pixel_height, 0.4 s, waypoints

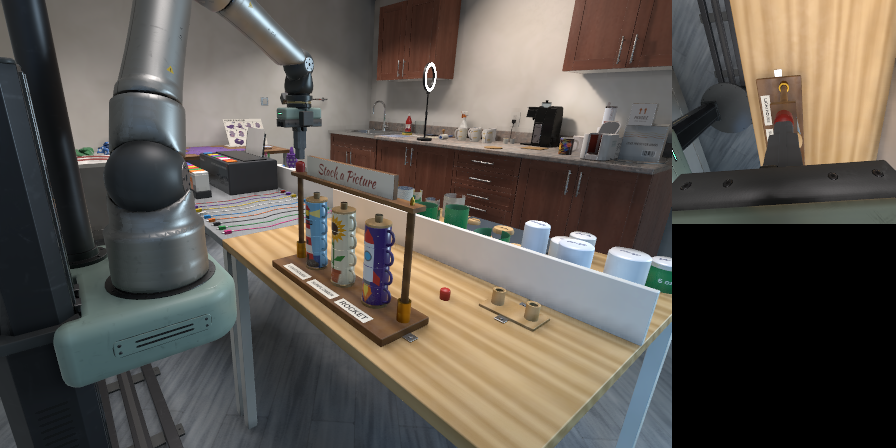R -95 138 1017, 0 100 0, 81 0 59, 0. Base. Camera 455, 0 31 95, 100 -1 0

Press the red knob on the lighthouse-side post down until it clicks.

R299159303500499500501
